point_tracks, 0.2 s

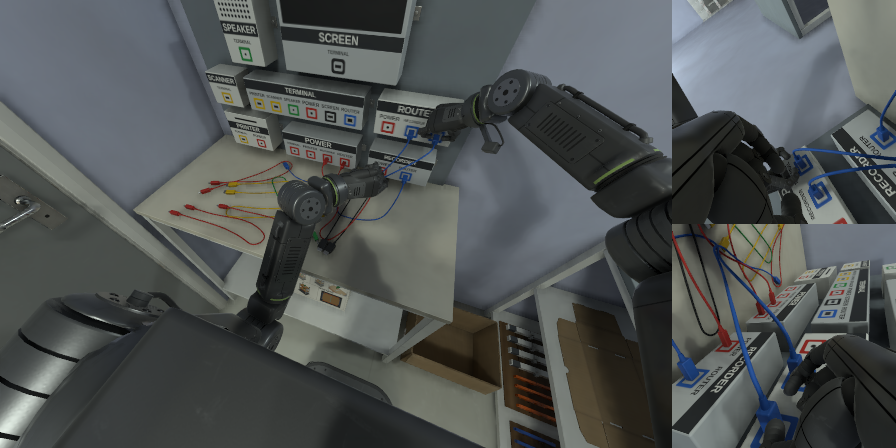R 258 -221 578, 22 6 97, -95 -23 23, 13, tips 15 21 90, 15 57 91, 6 36 62, -8 34 54, -18 34 48. L 80 -120 524, 29 -64 71, -95 -24 18, 10, tips 14 -23 90, 14 -56 91, 6 -36 62, -8 -33 55, -18 -33 50. Base. Head 21 52. Camera 1395, 0 -61 -79
0: (447.2, 112.2, 0.462)
1: (441.6, 138.2, 0.575)
2: (428.2, 136.4, 0.582)
3: (0.015, 0.021, 0.090)
4: (0.015, 0.057, 0.091)
5: (0.006, 0.036, 0.062)
6: (-0.008, 0.034, 0.054)
7: (-0.018, 0.034, 0.048)
10: (357.8, 200.9, 0.438)
11: (362.8, 170.5, 0.527)
12: (375.5, 173.0, 0.521)
13: (0.014, -0.023, 0.090)
14: (0.014, -0.056, 0.091)
15: (0.006, -0.036, 0.062)
16: (-0.008, -0.033, 0.055)
17: (-0.018, -0.033, 0.050)
base: (0.000, 0.000, 0.000)
head: (0.358, 0.908)

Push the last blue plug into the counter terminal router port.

0: (451.0, 110.8, 0.418)
1: (444.1, 138.8, 0.531)
2: (429.5, 136.9, 0.539)
4: (0.015, 0.058, 0.091)
6: (-0.008, 0.034, 0.055)
10: (357.9, 201.0, 0.438)
11: (362.8, 170.5, 0.526)
12: (375.6, 173.1, 0.521)
17: (-0.017, -0.033, 0.049)
